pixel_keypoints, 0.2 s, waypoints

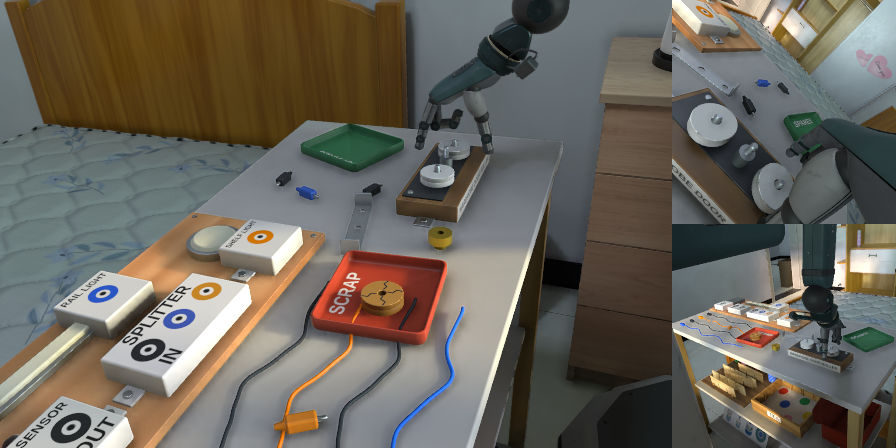R 186 -126 986, 8 86 50, -94 -9 31, 64, tips 15 -6 125, 15 102 125, 6 43 71. Camera 447, -8 -86 -50

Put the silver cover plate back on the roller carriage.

R617268500646382499588378501t500494499i501504499m500500504
